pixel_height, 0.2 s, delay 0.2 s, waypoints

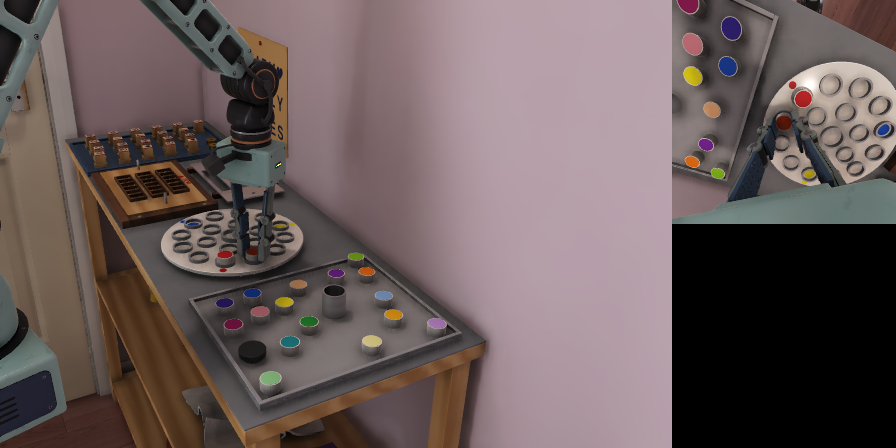R -125 524 983, -1 100 0, -92 0 40, 26. Camera 568, 1 44 90, 100 -3 0

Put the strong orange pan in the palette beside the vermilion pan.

R252240051501500500510
